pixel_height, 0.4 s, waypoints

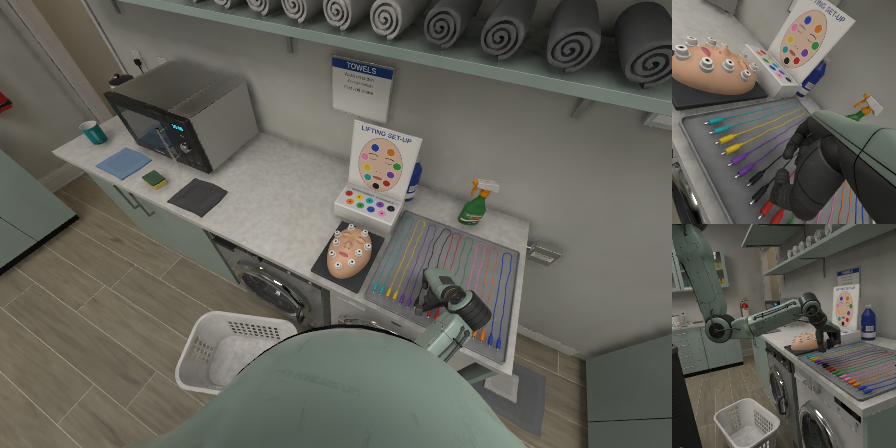R 287 833 355, 0 100 4, 6 -4 100, 8, tips 22 37 129, 24 75 131, 8 52 89, -13 48 79. Base. Camera 909, 0 80 61, 100 0 0

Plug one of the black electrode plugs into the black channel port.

R425297071499535500500t500499499i500500500m500500500r500500500 B500500500
